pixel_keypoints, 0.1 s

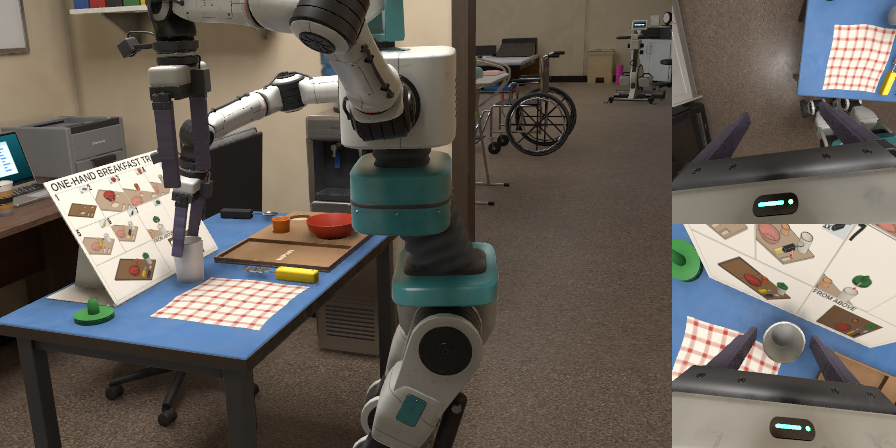R -347 47 1730, -16 94 29, 13 -27 95, 99. L -235 -85 1193, 4 96 26, 17 -27 95, 128. Base. Camera 1331, -4 -96 -26

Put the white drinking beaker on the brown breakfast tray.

R356464503342549503358527502 L345306500 B500500500
